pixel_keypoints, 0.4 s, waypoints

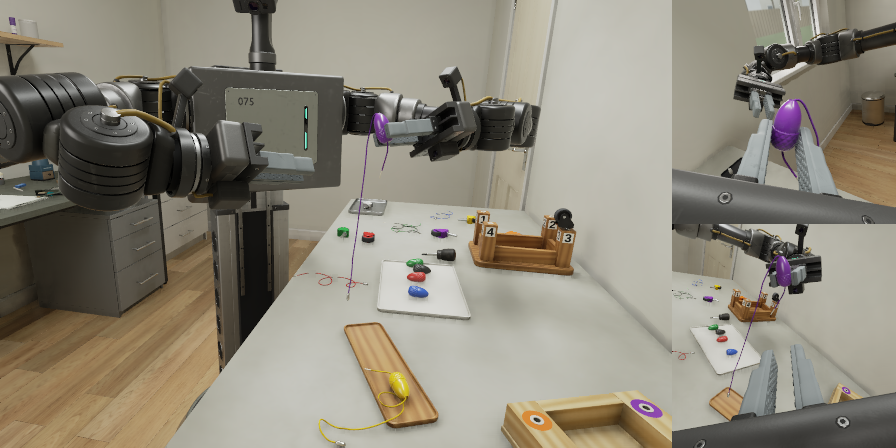R -47 -65 503, 78 -3 62, 58 -31 -75, 15. L 76 -131 605, -89 16 -43, -40 20 89, 23. Base. Camera 406, 3 -96 -28

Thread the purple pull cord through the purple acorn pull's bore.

R365409500 L623345558580371506591367545 B500500500
